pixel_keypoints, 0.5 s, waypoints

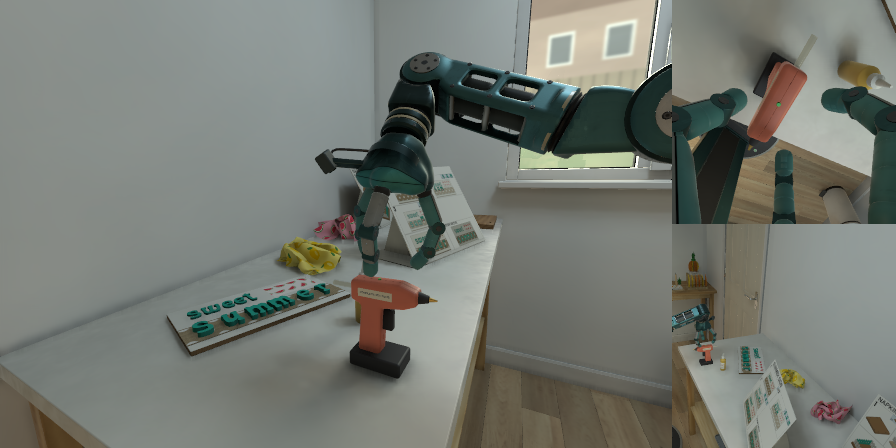R 67 43 438, -9 96 26, 51 -18 84, 72, tips 0 -44 153, 39 22 152, -38 22 153. Base. Camera 287, -3 -98 -19

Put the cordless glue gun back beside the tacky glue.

R557467522536606539555578504t500508497i490494497m509494497 B500500500
